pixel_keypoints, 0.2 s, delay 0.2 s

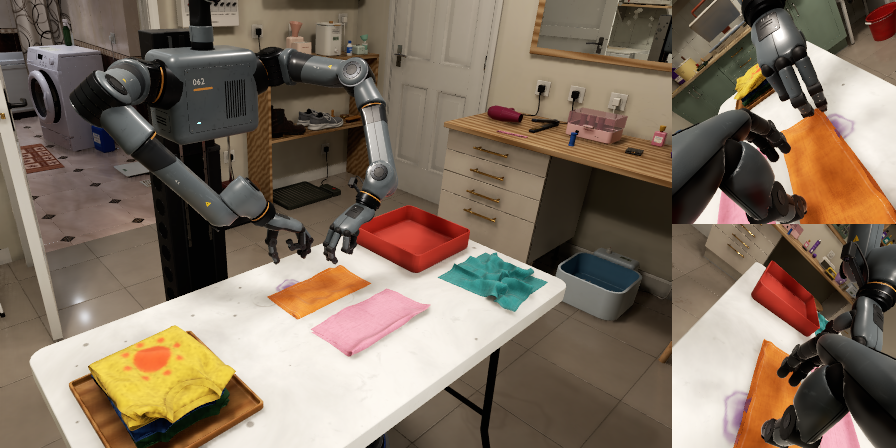R -120 78 1296, 6 91 41, 88 -24 41, 52, tips 16 12 124, 27 81 125, 6 81 125, -13 41 67. L 13 75 1308, -10 91 40, 67 -24 70, 53, tips 17 -12 123, 27 -82 125, 6 -82 125, -13 -41 66. Base. Camera 735, 4 -90 -43

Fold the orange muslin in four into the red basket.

R464489518454561508479544523t501496500i500505500m500505500r500500500 L505500477512556482489571479t500505500i500495500m500495500r500500499 B500500500
